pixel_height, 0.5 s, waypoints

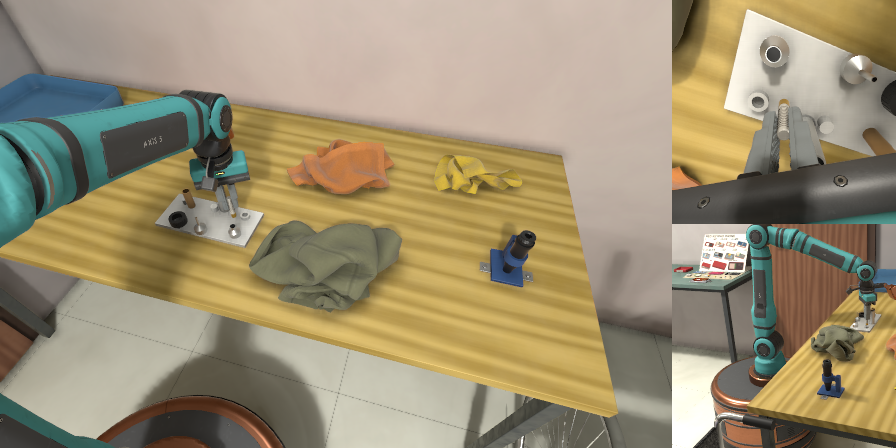R -237 597 586, 0 100 0, -96 0 -30, 11. Base. Camera 653, 0 75 66, 100 -1 0

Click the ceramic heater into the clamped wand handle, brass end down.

R226186105500500501489
